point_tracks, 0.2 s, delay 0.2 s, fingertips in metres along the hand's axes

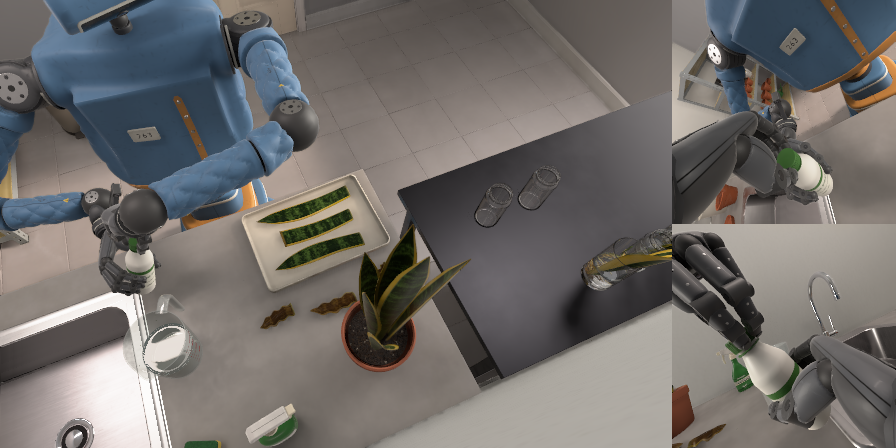R -419 107 927, 85 52 9, -31 63 -71, 35, tips 15 17 123, 25 67 124, 6 71 124, -15 76 120. L -409 38 861, -21 67 71, 69 62 -37, 22, tips 18 -28 123, 26 -70 124, 6 -63 124, -14 -43 56. Camera 1134, -1 -46 -89
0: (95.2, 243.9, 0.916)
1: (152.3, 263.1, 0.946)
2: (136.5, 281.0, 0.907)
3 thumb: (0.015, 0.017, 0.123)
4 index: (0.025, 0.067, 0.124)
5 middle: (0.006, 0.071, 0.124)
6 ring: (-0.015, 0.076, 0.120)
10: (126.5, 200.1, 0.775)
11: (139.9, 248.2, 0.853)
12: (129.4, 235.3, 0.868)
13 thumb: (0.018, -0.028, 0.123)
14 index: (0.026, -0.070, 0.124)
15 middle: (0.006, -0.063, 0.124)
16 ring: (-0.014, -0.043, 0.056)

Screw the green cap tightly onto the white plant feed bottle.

0: (94.3, 244.1, 0.915)
1: (149.6, 265.2, 0.940)
2: (138.1, 278.5, 0.912)
3 thumb: (0.020, 0.048, 0.116)
4 index: (0.024, 0.052, 0.120)
5 middle: (0.006, 0.063, 0.123)
6 ring: (-0.015, 0.071, 0.120)
10: (126.8, 199.6, 0.776)
11: (137.4, 245.9, 0.855)
12: (133.2, 236.7, 0.868)
13 thumb: (0.020, -0.058, 0.112)
14 index: (0.025, -0.054, 0.120)
15 middle: (0.006, -0.052, 0.119)
16 ring: (-0.013, -0.043, 0.056)
